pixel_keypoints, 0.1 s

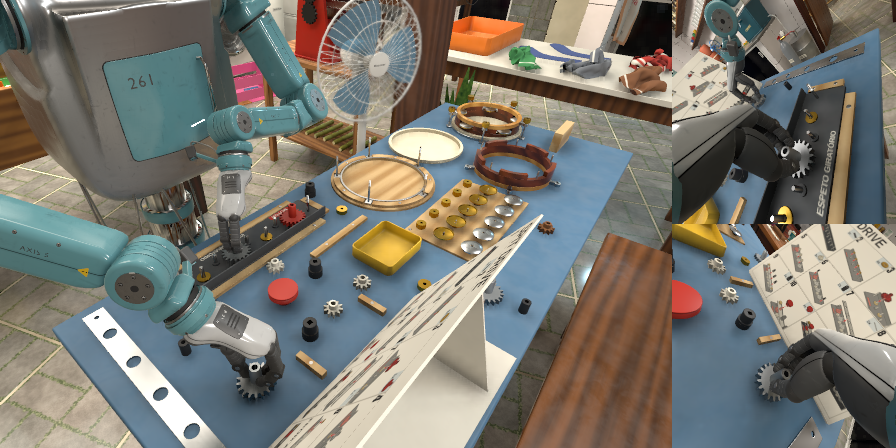R -119 213 587, -2 80 60, 99 11 -12, 10, tips 15 35 124, 23 61 125, 6 60 125. L -199 33 802, 0 81 58, -15 -58 80, 18, tips 15 -30 125, 24 -63 126, 7 -64 126. Base. Camera 560, 1 -80 -60

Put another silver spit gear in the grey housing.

R393602497399687496412690499t501510497i499495498m500494498 L390424475399496481398516474t501502500i499498500m500499500
